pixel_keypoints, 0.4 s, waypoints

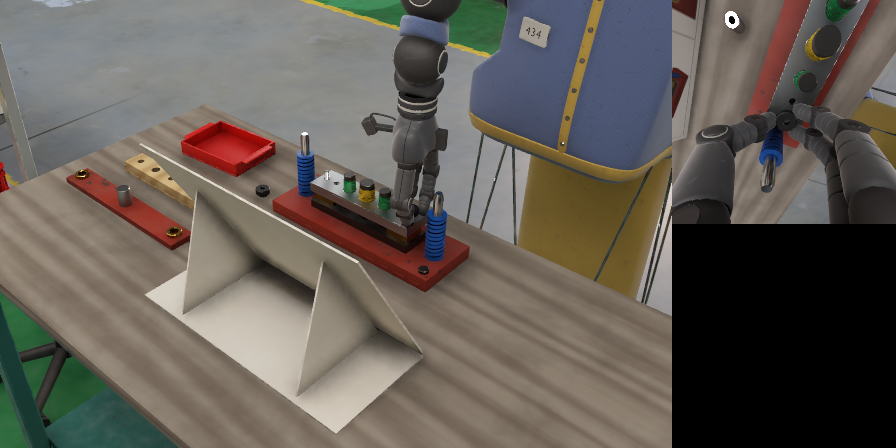R 124 -27 1250, 1 81 58, 39 -54 75, 17, tips 0 -21 176, 15 21 178, -15 17 177. Camera 1651, -1 -82 -58

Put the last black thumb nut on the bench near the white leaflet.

R577366493572467497575456489t500507498i500493498m500496498
